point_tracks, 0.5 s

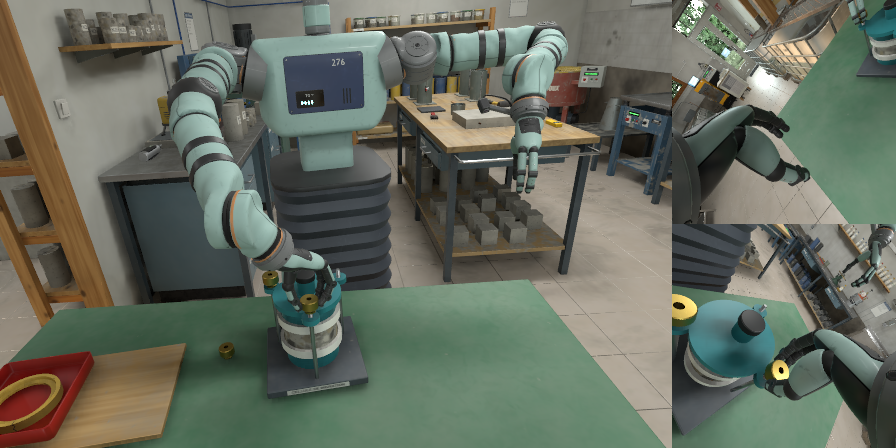R -43 125 666, 6 91 42, 87 -25 42, 23, tips 13 21 104, 20 57 106, 6 56 106. L 347 -82 773, 7 90 42, 18 -43 89, 56, tips 13 -5 105, 21 -73 106, 6 -73 105. Base. Camera 574, -7 -91 -42
0: (301.5, 233.8, 0.616)
1: (296.2, 304.7, 0.657)
2: (320.2, 296.0, 0.675)
3: (0.013, 0.021, 0.104)
4: (0.020, 0.057, 0.106)
5: (0.006, 0.056, 0.106)
10: (527.7, 114.8, 0.723)
11: (515.2, 173.2, 0.807)
12: (524.0, 186.6, 0.740)
13: (0.013, -0.005, 0.105)
14: (0.021, -0.073, 0.106)
15: (0.006, -0.073, 0.105)
base: (0.000, 0.000, 0.000)

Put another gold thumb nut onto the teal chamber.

0: (301.7, 235.9, 0.618)
1: (300.3, 305.1, 0.661)
2: (316.7, 299.1, 0.674)
3: (0.013, 0.023, 0.104)
4: (0.019, 0.054, 0.105)
5: (0.006, 0.055, 0.105)
10: (527.7, 114.5, 0.722)
11: (515.3, 173.0, 0.807)
12: (524.1, 186.4, 0.739)
